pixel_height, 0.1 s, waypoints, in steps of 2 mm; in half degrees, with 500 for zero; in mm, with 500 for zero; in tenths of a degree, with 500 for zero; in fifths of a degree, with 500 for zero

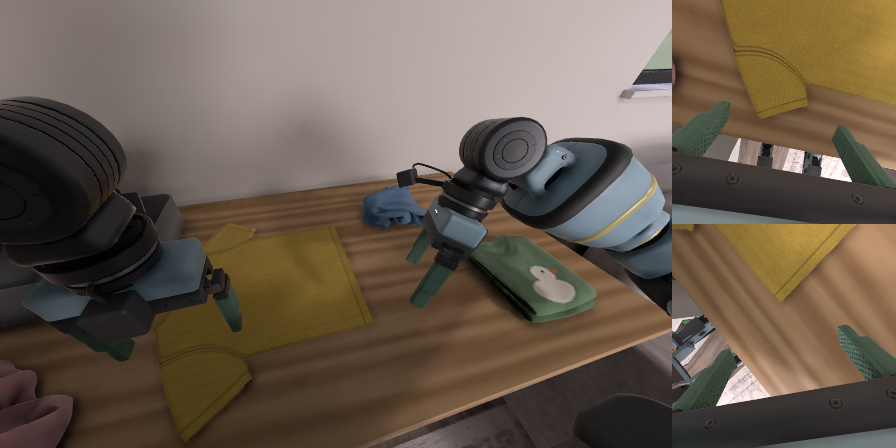R 132 290 236, -34 92 -20, 25 30 92, 110. L -183 266 128, 0 100 0, 96 0 27, 110. Base. Head -16 38. Camera 1166, 0 62 78, 100 0 0

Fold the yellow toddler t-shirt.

R407275440505490497500 L180332450 B500500500
